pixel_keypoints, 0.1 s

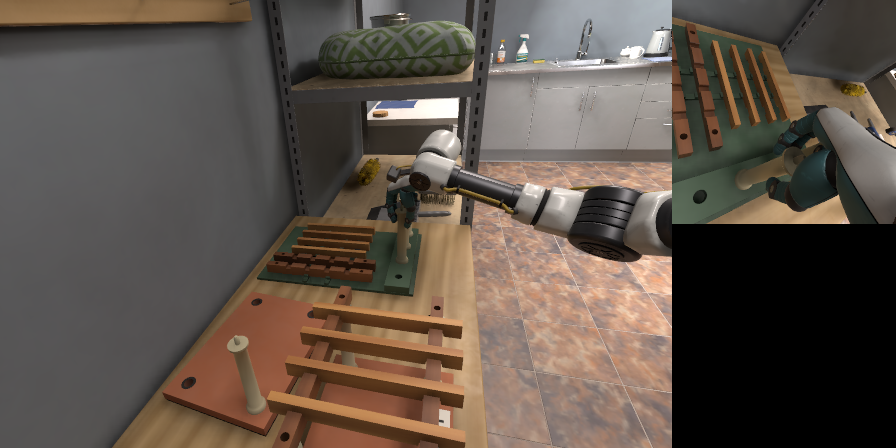R 163 -11 900, 9 87 48, -48 -38 79, 27, tips 15 24 124, 24 66 126, 6 68 125, -10 40 66, -22 39 59. Base. Camera 583, -9 -88 -47

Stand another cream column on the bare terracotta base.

R564425500569497504559488496t500504500i500493499m500495500r500500500l500500500 B500500500
